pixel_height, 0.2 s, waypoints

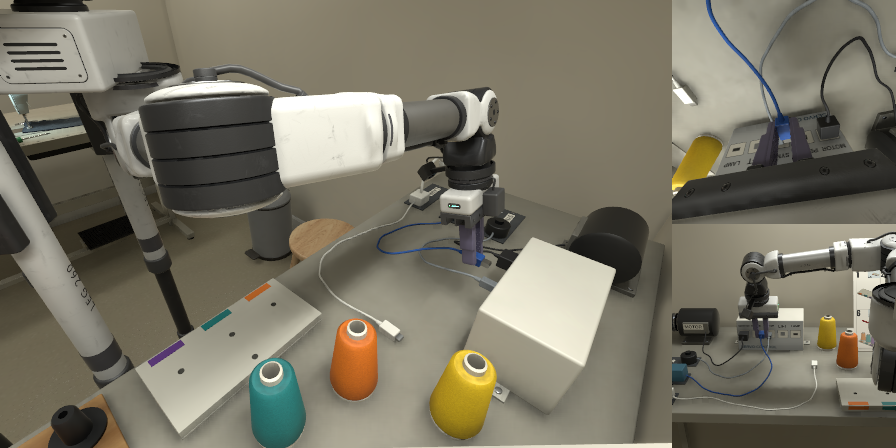R 231 344 428, 20 96 -19, 67 1 74, 17. Base. Camera 436, 1 56 83, 100 -1 0

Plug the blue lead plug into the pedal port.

R482256077500502499483
